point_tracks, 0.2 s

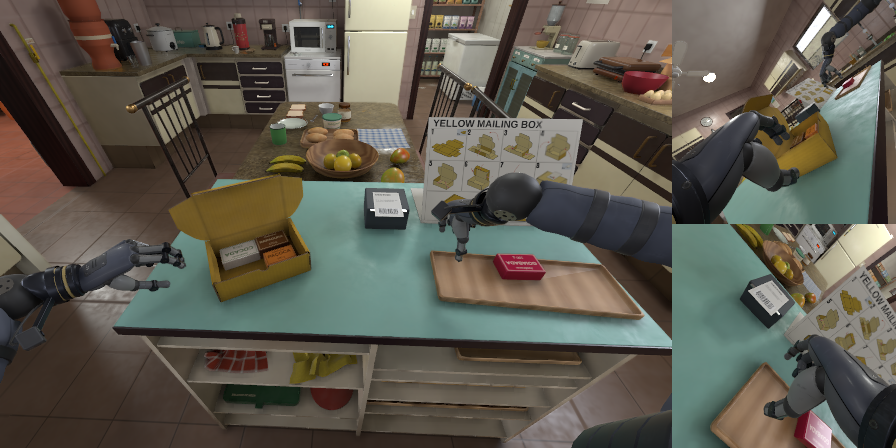R 260 38 631, 8 75 66, -11 -65 75, 51, tips 15 1 125, 15 92 125, 6 43 74, -10 40 66, -21 39 59. L -341 101 572, 59 28 76, -61 78 18, 45, tips 15 -17 125, 24 -77 125, 6 -77 126, -10 -41 66, -21 -39 60. Base. Head -19 40. Camera 535, 0 -77 -64
0: (461.0, 197.0, 0.552)
1: (456.3, 251.2, 0.604)
2: (443.2, 229.3, 0.658)
3: (0.015, 0.001, 0.125)
4: (0.015, 0.092, 0.125)
5: (0.006, 0.043, 0.074)
6: (-0.010, 0.040, 0.066)
7: (-0.021, 0.039, 0.059)
10: (97.4, 261.9, 0.481)
11: (161.7, 283.6, 0.578)
12: (177.4, 260.2, 0.566)
13: (0.015, -0.017, 0.125)
14: (0.024, -0.077, 0.125)
15: (0.006, -0.077, 0.126)
16: (-0.010, -0.041, 0.066)
17: (-0.021, -0.039, 0.060)
base: (0.000, 0.000, 0.000)
head: (-0.326, 0.696)

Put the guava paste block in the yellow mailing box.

0: (488.9, 198.1, 0.553)
1: (481.5, 252.5, 0.604)
2: (467.4, 230.6, 0.658)
3: (0.016, 0.001, 0.125)
6: (-0.010, 0.040, 0.065)
7: (-0.021, 0.039, 0.060)
10: (97.3, 262.0, 0.481)
11: (161.6, 283.7, 0.578)
12: (177.2, 260.3, 0.566)
16: (-0.010, -0.040, 0.065)
17: (-0.021, -0.039, 0.059)
